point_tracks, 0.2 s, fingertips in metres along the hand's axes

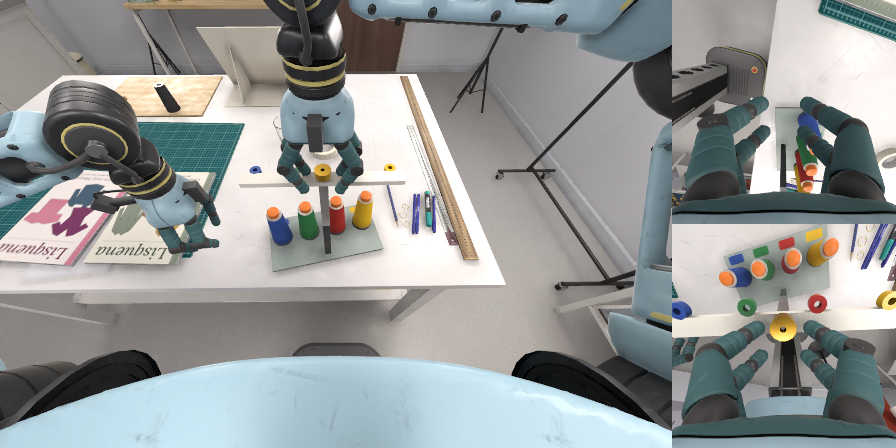R -21 -72 343, 0 53 85, 100 1 -1, 39, tips 19 -27 131, 19 28 131, -19 27 131, -19 -27 131. L -247 17 419, 0 53 85, -22 -82 52, 32, tips 19 24 131, 19 -24 131, -19 -24 131, -19 24 131. Base. Head 0 57. Camera 557, 0 -54 -84
0: (316.0, 97.3, 0.241)
1: (302.1, 175.9, 0.343)
2: (340.8, 176.3, 0.343)
3 thumb: (0.019, -0.027, 0.131)
4 index: (0.019, 0.028, 0.131)
5 middle: (-0.019, 0.027, 0.131)
6 ring: (-0.019, -0.027, 0.131)
10: (160.2, 189.6, 0.318)
11: (204.0, 220.6, 0.432)
12: (201.6, 244.0, 0.405)
13 thumb: (0.019, 0.024, 0.131)
14 index: (0.019, -0.024, 0.131)
15 middle: (-0.019, -0.024, 0.131)
16 ring: (-0.019, 0.024, 0.131)
base: (0.000, 0.000, 0.000)
head: (0.001, 1.000)

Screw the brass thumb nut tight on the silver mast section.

0: (325.8, 95.9, 0.243)
1: (311.8, 182.8, 0.336)
2: (343.9, 167.0, 0.354)
10: (160.4, 189.5, 0.318)
11: (204.0, 220.5, 0.433)
12: (201.7, 244.0, 0.406)
15 middle: (-0.019, -0.023, 0.131)
